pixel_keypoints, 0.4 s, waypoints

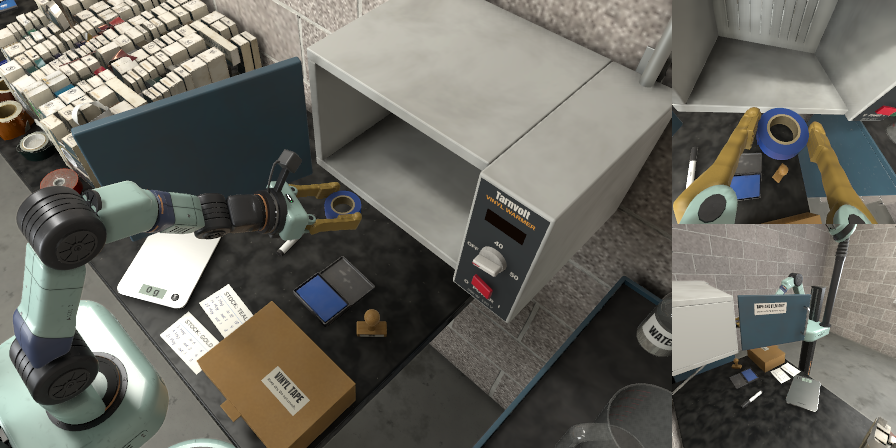R 7 -30 893, 81 -8 58, 47 70 -55, 57. Camera 1795, -3 -60 -80

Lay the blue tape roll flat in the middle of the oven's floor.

R502432556546408551569446558
